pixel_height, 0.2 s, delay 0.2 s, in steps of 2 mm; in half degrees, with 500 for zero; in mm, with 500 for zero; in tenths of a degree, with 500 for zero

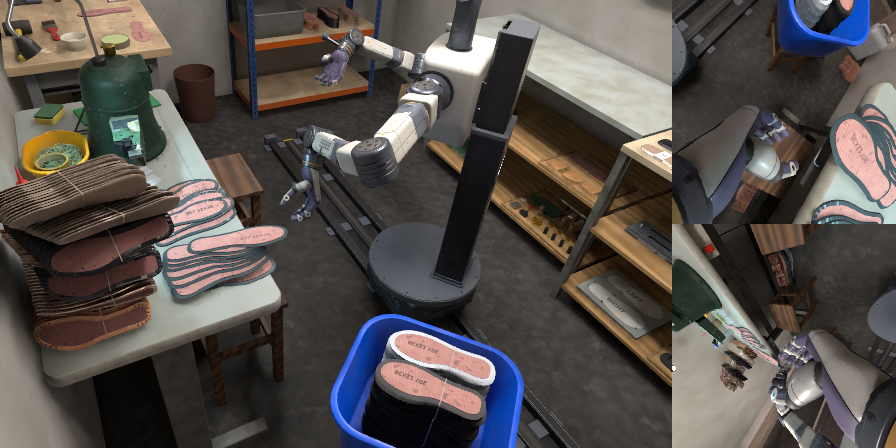R -6 776 1744, -39 -31 -87, -23 94 -23, 47, tips 15 16 124, 21 78 125, 4 77 125, -12 78 122, -27 80 110. L -76 945 1150, -73 45 -51, -63 -74 25, 39, tips 15 -19 125, 21 -74 125, 4 -74 125, -13 -75 122, -28 -76 109. Base. Camera 1706, 4 65 76, 100 -6 0

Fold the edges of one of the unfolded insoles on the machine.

R320068465500500500501t500500500i500500500m500500500r500500500 L286221385494449561501t500500500i500500500m500500500r500500500l500500500 B500500500
